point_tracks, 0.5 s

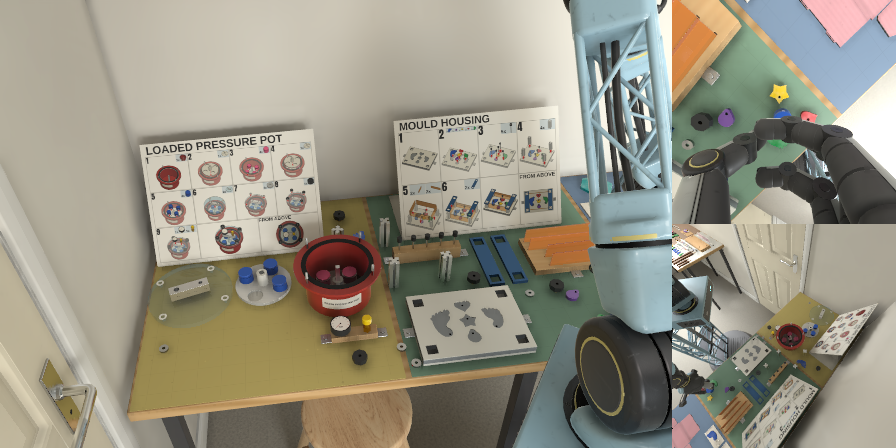R 601 147 1186, 15 75 64, 73 36 -58, 45, tips 0 -35 176, 30 -20 143, 0 33 178, -30 -20 143. Camera 974, -4 -77 -64
0: (635.9, 252.3, 1.109)
1: (609.1, 287.3, 1.205)
2: (641.0, 300.7, 1.168)
3: (0.000, -0.035, 0.176)
4: (0.030, -0.020, 0.143)
5: (0.000, 0.033, 0.178)
6: (-0.030, -0.020, 0.143)

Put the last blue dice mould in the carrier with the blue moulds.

0: (631.5, 267.1, 1.147)
1: (605.8, 299.8, 1.243)
2: (636.5, 313.1, 1.205)
3: (0.000, -0.036, 0.176)
6: (-0.030, -0.021, 0.143)
